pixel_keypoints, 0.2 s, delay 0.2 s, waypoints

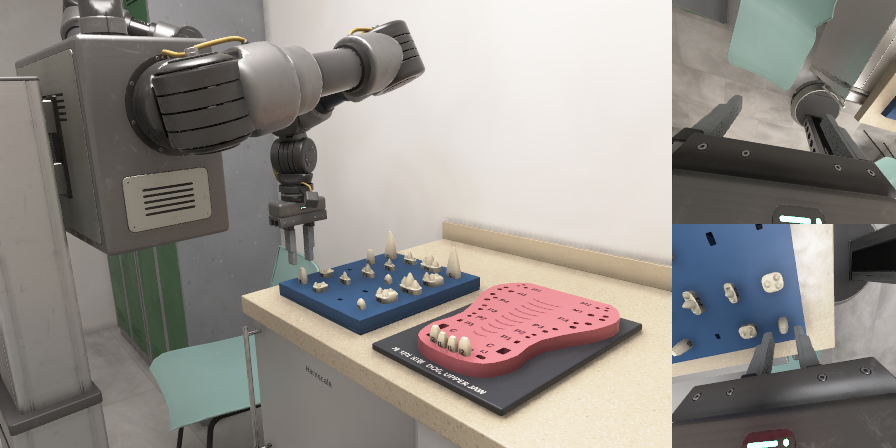R -73 67 1097, 5 97 23, -80 18 -57, 29. L -353 -179 1413, 5 97 23, 65 14 -75, 110. Base. Camera 400, -5 -97 -23

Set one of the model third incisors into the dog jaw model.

R460467502474547502454556502 L363330500 B500500501
